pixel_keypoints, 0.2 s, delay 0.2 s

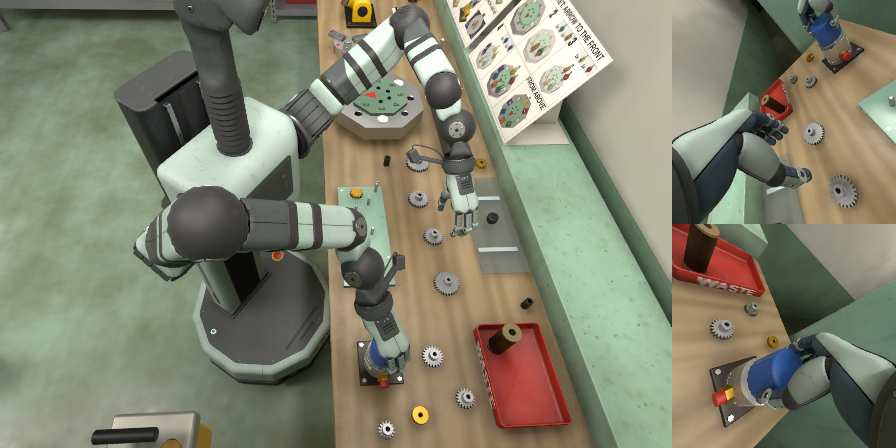R 98 233 741, -4 56 83, 52 72 -46, 51, tips 14 6 105, 18 70 105, 4 71 106, -11 64 102. L 245 -9 856, -5 56 83, -32 -80 52, 56, tips 12 -5 104, 17 -73 105, 3 -74 105, -10 -74 102. Base. Camera 845, 4 -56 -83

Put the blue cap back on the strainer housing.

R560651499550654506550715492t499499500i500501500m500501500r500502500 L628439499602471501620515497t500500500i500500500m500500500r500500500 B500500500
